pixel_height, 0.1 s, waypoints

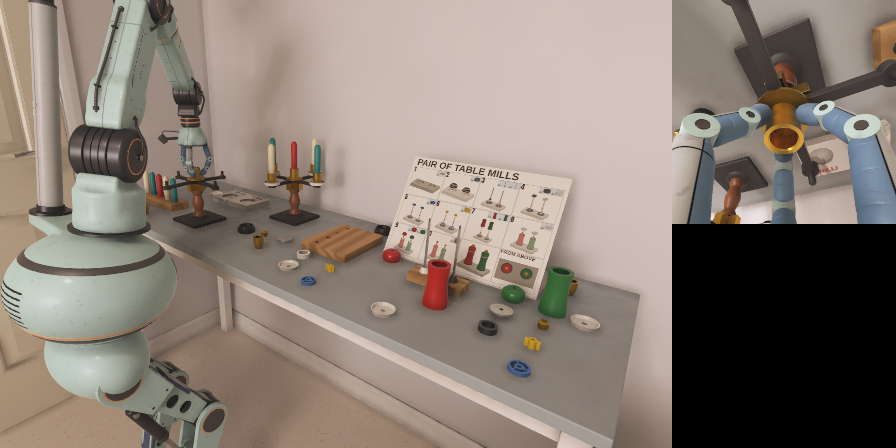R -462 302 1341, 1 100 1, -2 -1 100, 25, tips 0 -21 146, 18 10 146, -18 10 146. Base. Camera 475, 1 33 94, 100 -3 0

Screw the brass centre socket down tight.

R194171173500604501485t500507497i490494495m511495495 B500499500
